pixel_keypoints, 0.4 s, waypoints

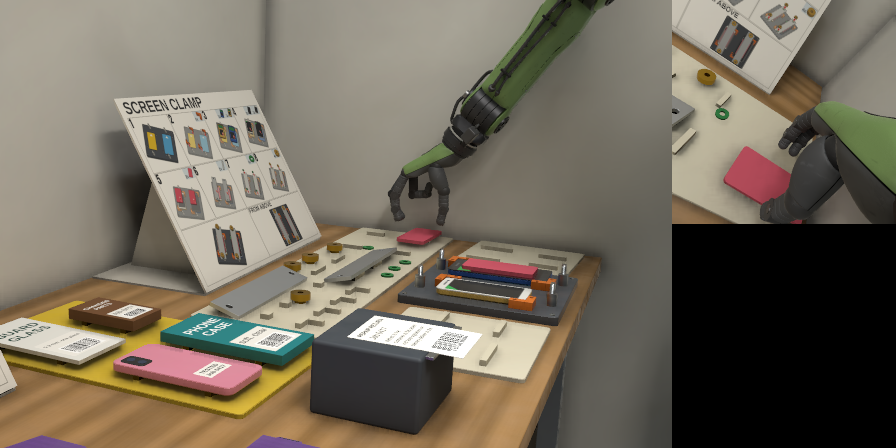R 153 -15 1543, -3 98 19, -91 -11 40, 63, tips 15 8 125, 24 86 125, 7 86 125, -10 40 66. Base. Camera 345, 4 -98 -20

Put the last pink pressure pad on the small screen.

R587414501604517503559505505t500500500m500500500r500500500 B500500500
